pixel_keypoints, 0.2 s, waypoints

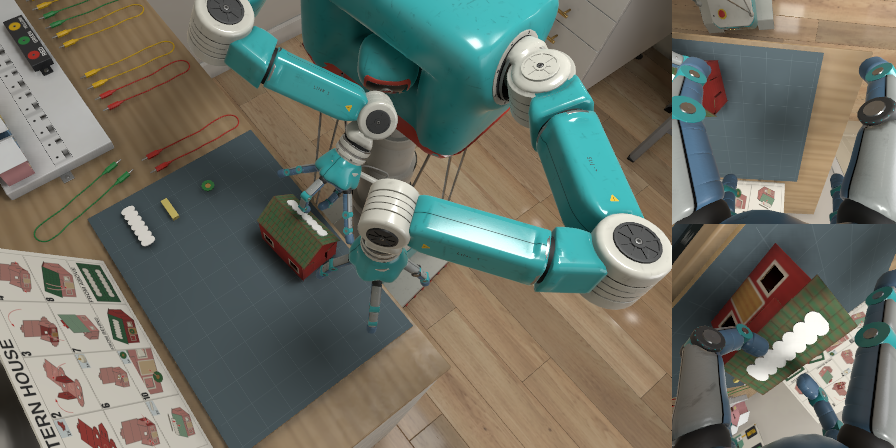R -44 -25 1035, -52 75 40, -50 11 -86, 39, tips 0 -27 111, 93 0 112, 0 26 111, -96 0 109. L 59 87 892, -4 47 88, 100 7 1, 126, tips 0 83 117, 82 0 117, 0 -83 117, -82 0 117. Base. Camera 1017, 4 -47 -88

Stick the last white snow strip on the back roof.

R508372488482449489465453488t500500500i502500498m500500500r499500500 L544532500t500499501i500500500m500500500r500500500
